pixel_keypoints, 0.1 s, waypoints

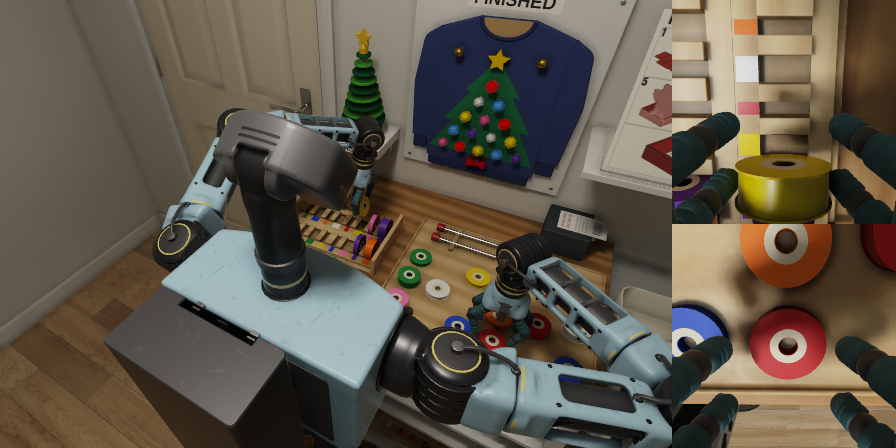R 335 219 843, 4 74 67, 87 29 -39, 55, tips 19 -36 132, 19 36 131, -19 36 131, -19 -36 131. L 55 -62 1118, -10 69 71, 49 -59 64, 48, tips 19 32 131, 19 -32 131, -19 -34 131, -19 34 131. Base. Camera 802, -4 -75 -66

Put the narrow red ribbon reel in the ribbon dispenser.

R672602502638643503678666501i500500499m500501500r500500500 L525415501525455503512477499t500500500i500500500m500518496r500482497 B501501500
